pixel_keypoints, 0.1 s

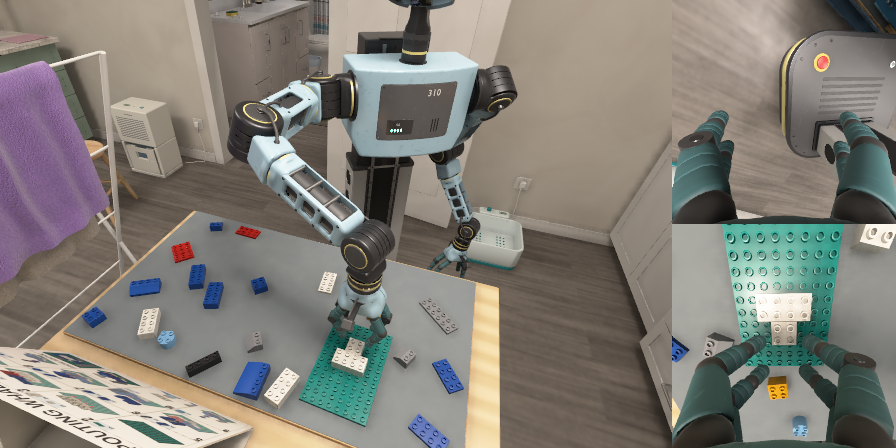R 46 208 717, -2 79 62, -93 -24 27, 37, tips 18 -26 131, 19 27 131, -19 25 131, -19 -25 131. L 434 190 1433, -20 79 58, -96 -3 -28, 112, tips 19 66 131, 19 -66 131, -19 -66 131, -19 66 131. Base. Camera 1499, 3 -78 -62

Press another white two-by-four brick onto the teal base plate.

R527589490535657493511646491t500500500i500499500m500501500r500499500 L620536500i500500500m500500500r500500500 B500500500
